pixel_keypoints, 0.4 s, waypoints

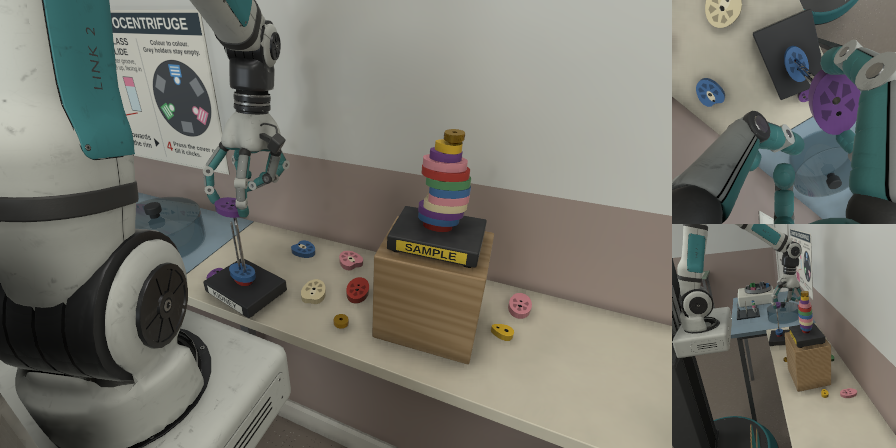R -151 -51 735, -8 91 40, -93 -22 31, 54, tips 0 15 127, 59 -21 147, 36 52 147, -16 22 108, -26 -9 109. Camera 523, -3 -86 -51

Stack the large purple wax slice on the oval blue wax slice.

R417368511434472511401461509t500500500i496507500m501493500r500500500l500500500
